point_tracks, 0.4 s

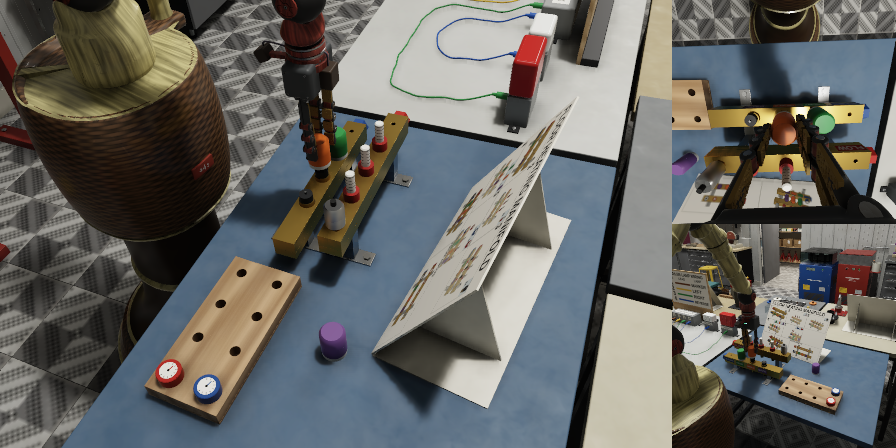R -33 -147 1101, 8 68 73, 38 -70 61, 39. Base. Camera 859, -8 -68 -73
0: (309.3, 84.0, 1.014)
1: (309.6, 151.1, 1.083)
2: (322.9, 130.7, 1.119)
base: (0.000, 0.000, 0.000)

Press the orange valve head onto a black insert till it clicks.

0: (310.0, 86.6, 1.017)
1: (314.7, 146.5, 1.099)
2: (319.3, 139.4, 1.111)
